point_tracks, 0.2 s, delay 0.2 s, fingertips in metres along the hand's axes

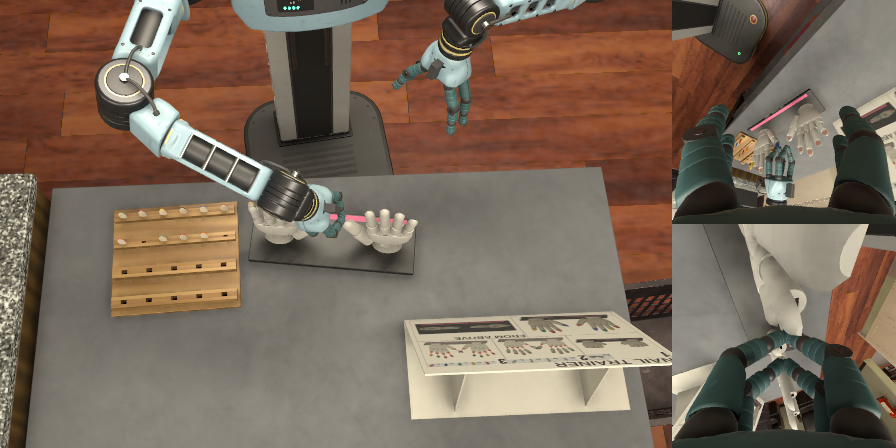R -8 -14 1395, 35 14 93, 12 -99 11, 0, tips 18 -4 129, 19 7 130, -19 4 130, -19 -5 130. L 173 -224 1338, -19 52 83, 71 66 -25, 112, tips 18 66 131, 19 -66 131, -19 -66 131, -19 66 131. Base. Camera 1445, 0 -36 -93
0: (306.2, 205.1, 1.284)
1: (329.9, 220.7, 1.394)
2: (331.2, 210.3, 1.396)
3 thumb: (0.018, -0.004, 0.129)
4 index: (0.019, 0.007, 0.130)
5 middle: (-0.019, 0.004, 0.130)
6 ring: (-0.019, -0.005, 0.130)
10: (450.4, 53.2, 1.238)
11: (456.6, 122.6, 1.321)
12: (403.2, 78.0, 1.354)
13 thumb: (0.018, 0.066, 0.131)
14 index: (0.019, -0.066, 0.131)
15 middle: (-0.019, -0.066, 0.131)
16 ring: (-0.019, 0.066, 0.131)
base: (0.000, 0.000, 0.000)

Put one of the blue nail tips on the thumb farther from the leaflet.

0: (308.5, 207.6, 1.291)
1: (329.0, 222.8, 1.403)
2: (330.4, 212.5, 1.405)
3 thumb: (0.018, 0.019, 0.114)
4 index: (0.019, -0.031, 0.098)
5 middle: (-0.019, -0.034, 0.098)
6 ring: (-0.019, 0.032, 0.099)
10: (450.0, 53.7, 1.237)
11: (456.3, 123.0, 1.321)
12: (403.0, 78.3, 1.354)
base: (0.000, 0.000, -0.001)
